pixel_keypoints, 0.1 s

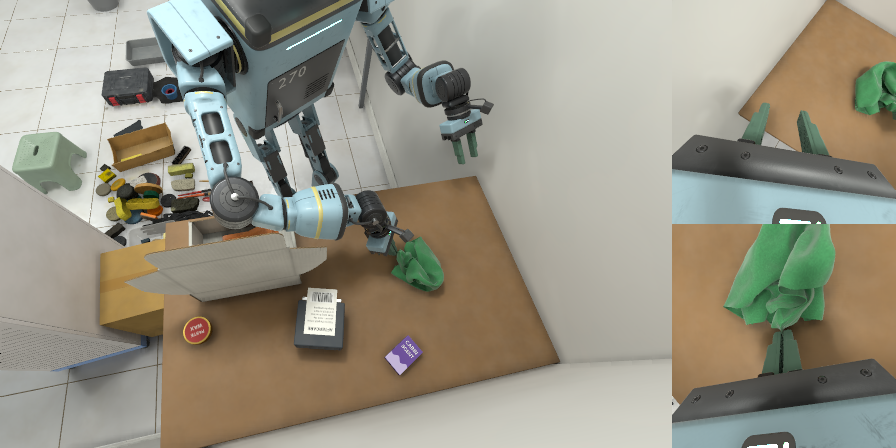R 163 76 929, 40 53 75, -35 84 -42, 2. L 390 -201 952, 36 85 40, -84 48 -26, 40. Base. Camera 901, 4 -43 -90

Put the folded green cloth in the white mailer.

R531489499545521496543527500 L621339500622404500637392500 B500500500
